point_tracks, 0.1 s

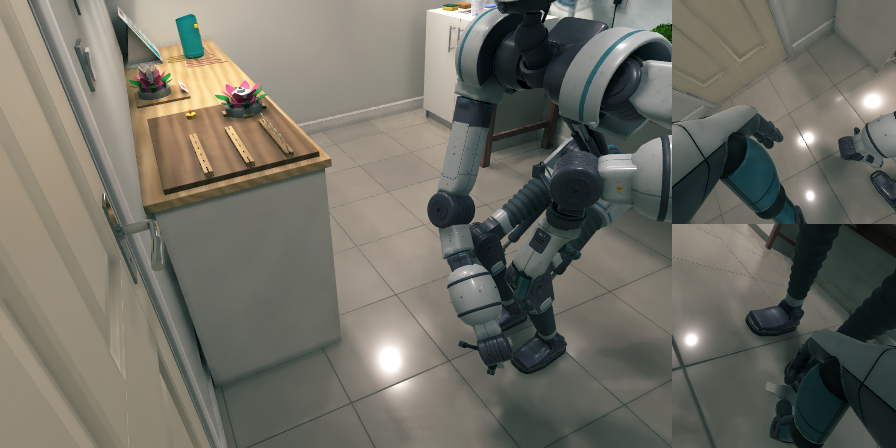R 547 480 1554, 13 80 58, 57 -54 62, 13, tips 24 35 133, 26 82 135, 8 54 93. L 444 111 951, 54 53 65, 72 -69 -4, 119, tips 22 14 152, 30 -130 154, 6 -130 154. Base. Camera 1398, -7 -83 -56
0: (497.6, 340.4, 1.484)
1: (493.2, 366.8, 1.544)
2: (496.6, 359.8, 1.564)
3: (0.024, 0.035, 0.133)
4: (0.026, 0.082, 0.135)
5: (0.008, 0.054, 0.093)
10: (532.2, 247.6, 0.874)
11: (572.1, 253.5, 0.949)
12: (522.7, 298.9, 0.954)
13: (0.022, 0.014, 0.152)
14: (0.030, -0.130, 0.154)
15: (0.006, -0.130, 0.154)
base: (0.000, 0.000, 0.000)

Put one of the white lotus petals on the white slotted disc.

0: (498.6, 341.2, 1.481)
1: (493.5, 366.8, 1.544)
2: (496.4, 360.6, 1.562)
3: (0.024, 0.039, 0.132)
4: (0.026, 0.079, 0.134)
5: (0.008, 0.054, 0.090)
10: (532.2, 247.6, 0.874)
11: (572.1, 253.5, 0.948)
12: (522.7, 298.9, 0.954)
